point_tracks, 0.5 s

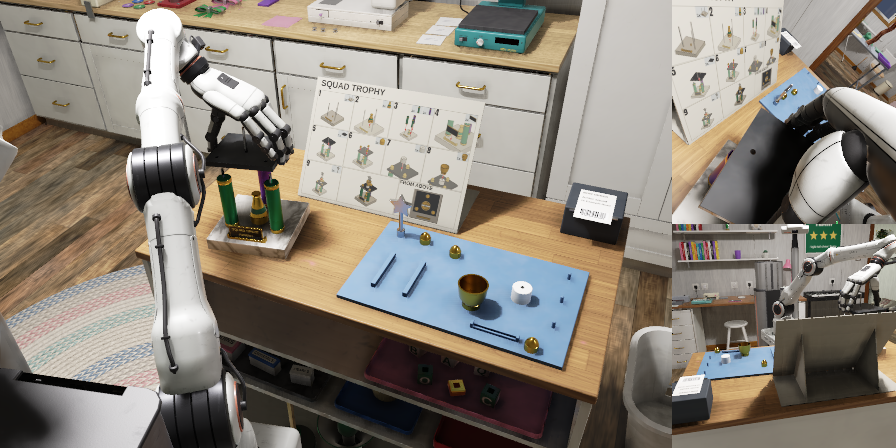R -186 -166 1339, 8 81 59, 97 7 -23, 136, tips 21 -23 171, 30 150 176, 6 148 178, -17 148 173, -40 141 149. Base. Camera 1650, -5 -80 -59
0: (240.6, 96.8, 1.268)
1: (217.0, 146.0, 1.357)
2: (283.9, 149.0, 1.321)
3: (0.021, -0.023, 0.171)
4: (0.030, 0.150, 0.176)
5: (0.006, 0.148, 0.178)
6: (-0.017, 0.148, 0.173)
7: (-0.040, 0.141, 0.149)
base: (0.000, 0.000, 0.000)

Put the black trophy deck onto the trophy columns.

0: (241.5, 99.8, 1.273)
1: (217.6, 148.2, 1.362)
2: (284.3, 151.9, 1.327)
3: (0.018, -0.007, 0.174)
4: (0.029, 0.132, 0.182)
5: (0.006, 0.140, 0.179)
6: (-0.016, 0.141, 0.174)
7: (-0.040, 0.143, 0.149)
